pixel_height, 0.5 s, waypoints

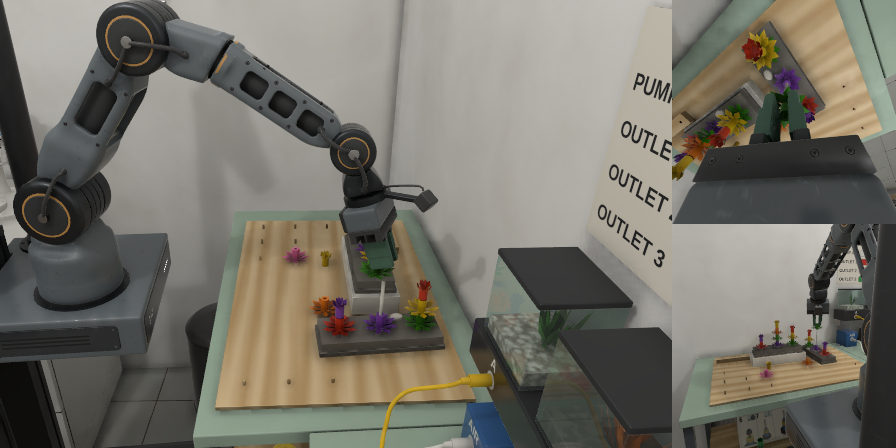R 91 438 745, 31 94 -12, -34 0 -94, 13. Base. Camera 613, 1 45 89, 100 -3 0

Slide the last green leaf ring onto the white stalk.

R389263165500500500487
